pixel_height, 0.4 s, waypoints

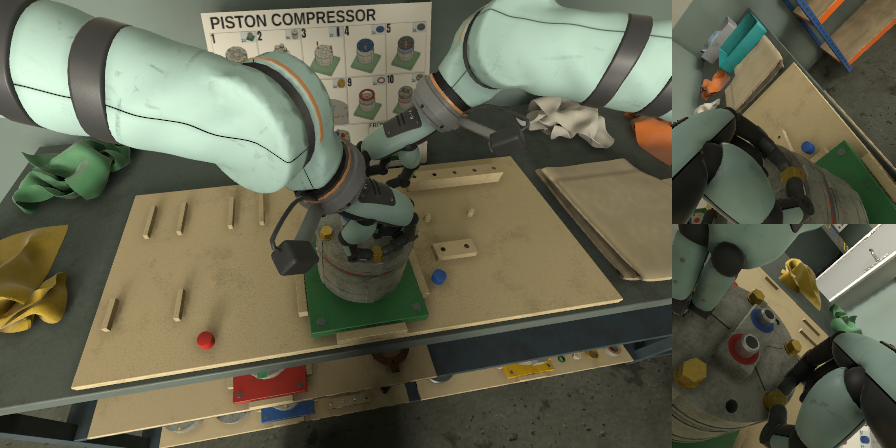R 60 298 297, 0 100 0, -100 0 -3, 3, tips 13 27 90, 15 48 92, 5 37 54. L 49 298 196, -1 100 0, -96 -1 -27, 4, tips 17 -26 91, 15 -47 93, 5 -37 54. Base. Head -1 37. Camera 459, 0 78 63, 100 0 0

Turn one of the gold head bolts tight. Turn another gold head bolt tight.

R380189160501545500497t504518490i504482487m500501499 L378254160500546499496t500482490i504518487m500499499 B500500500
